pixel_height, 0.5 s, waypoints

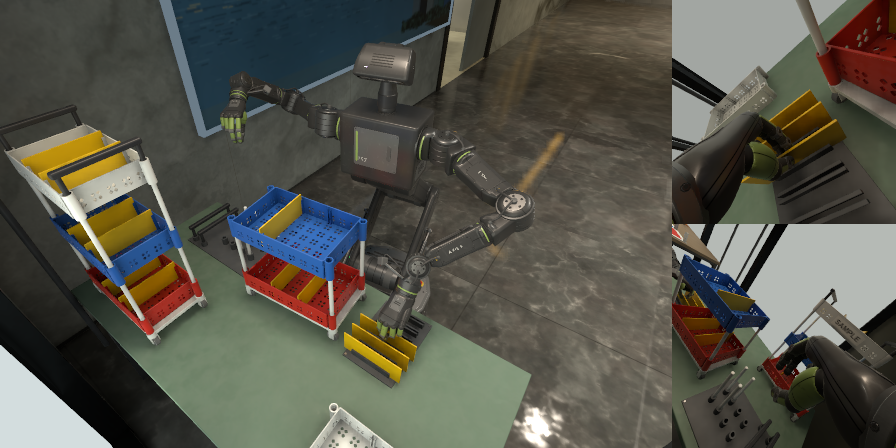R -357 599 1188, -3 92 -39, -7 -39 -92, 25, tips 15 27 124, 24 67 125, 6 67 125, -10 41 66, -21 40 59. L 125 936 621, -3 100 -4, 61 5 79, 1, tips 15 -38 124, 24 -53 126, 6 -54 125, -10 -40 65, -21 -40 59. Base. Camera 1002, -2 64 76, 100 2 0

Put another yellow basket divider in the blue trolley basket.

R238138403500500500501t500500500i500501500m500501500r500500499l500500500 L387321110500505500500t501487495i498507497m499507497r500500494l500500495 B500500500
